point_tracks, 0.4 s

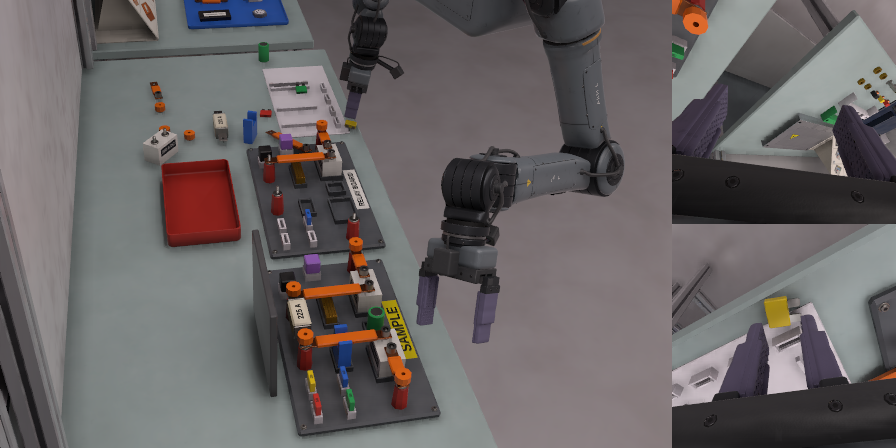R 39 -284 2069, -19 80 57, -9 57 -82, 31. L 171 148 1222, -11 99 12, 68 16 -71, 94. Base. Camera 1098, 5 -79 -61
0: (360.8, 64.8, 2.000)
1: (351.4, 103.9, 2.090)
2: (349.7, 113.2, 2.048)
10: (461.9, 243.6, 1.208)
11: (483.0, 334.2, 1.182)
12: (422.0, 314.8, 1.263)
base: (0.000, 0.000, 0.000)

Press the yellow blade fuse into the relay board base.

0: (366.3, 66.1, 2.002)
1: (356.3, 105.3, 2.091)
2: (354.4, 114.4, 2.049)
10: (461.5, 243.6, 1.208)
11: (482.6, 334.2, 1.182)
12: (421.7, 314.8, 1.263)
